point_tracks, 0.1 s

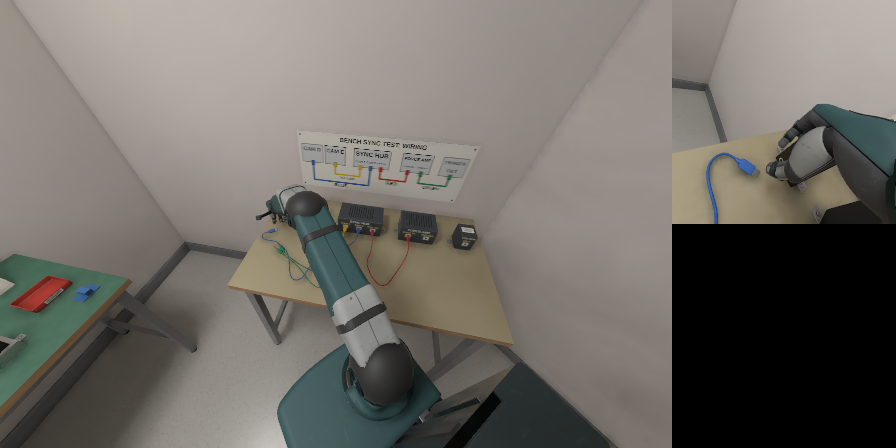R -297 -28 1057, -14 63 77, -38 -75 54, 16, tips 15 25 125, 16 68 125, 6 44 74. Base. Head -32 44. Camera 810, 0 -71 -70
0: (270.1, 199.1, 0.965)
1: (273.0, 219.9, 1.047)
2: (271.3, 214.3, 1.067)
3: (0.015, 0.025, 0.125)
4: (0.016, 0.068, 0.125)
5: (0.006, 0.044, 0.074)
base: (0.000, 0.000, 0.000)
head: (-0.565, 0.776)

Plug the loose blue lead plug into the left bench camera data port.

0: (266.0, 202.6, 0.988)
1: (269.0, 222.4, 1.072)
2: (267.2, 216.8, 1.091)
4: (0.015, 0.068, 0.125)
